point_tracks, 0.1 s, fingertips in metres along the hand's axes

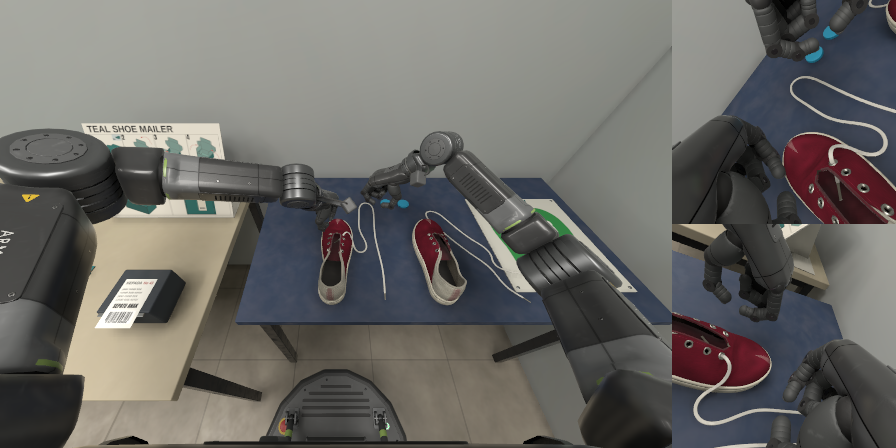R 119 -51 638, -3 71 70, -88 -35 31, 6, tips 17 32 106, 18 62 108, 6 43 74, -10 40 66, -21 39 59. L -23 -1 634, -2 69 72, -40 66 -64, 5, tips 17 -33 106, 18 -62 108, 6 -43 74, -10 -40 66, -22 -39 60. Base. Head 0 46. Camera 601, 0 -65 -76
0: (384.9, 168.1, 0.553)
1: (381.1, 206.7, 0.634)
2: (372.7, 203.8, 0.642)
3 thumb: (0.017, 0.032, 0.106)
4 index: (0.018, 0.062, 0.108)
5 middle: (0.006, 0.043, 0.074)
6 ring: (-0.010, 0.040, 0.066)
7 little: (-0.021, 0.039, 0.059)
10: (326.5, 188.8, 0.547)
11: (325.0, 225.7, 0.626)
12: (328.7, 219.9, 0.642)
13 thumb: (0.017, -0.033, 0.106)
14 index: (0.018, -0.062, 0.108)
15 middle: (0.006, -0.043, 0.074)
16 ring: (-0.010, -0.040, 0.066)
17 little: (-0.022, -0.039, 0.060)
base: (0.000, 0.000, 0.000)
head: (-0.001, 0.800)

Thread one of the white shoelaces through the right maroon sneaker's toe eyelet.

0: (385.1, 168.0, 0.553)
1: (381.3, 206.7, 0.634)
2: (372.8, 203.7, 0.642)
3 thumb: (0.017, 0.033, 0.106)
4 index: (0.017, 0.062, 0.108)
7 little: (-0.022, 0.039, 0.059)
10: (332.5, 193.8, 0.546)
11: (330.3, 230.3, 0.624)
12: (332.4, 224.0, 0.641)
13 thumb: (0.017, -0.032, 0.106)
14 index: (0.017, -0.062, 0.108)
15 middle: (0.006, -0.043, 0.075)
16 ring: (-0.010, -0.041, 0.066)
17 little: (-0.021, -0.039, 0.060)
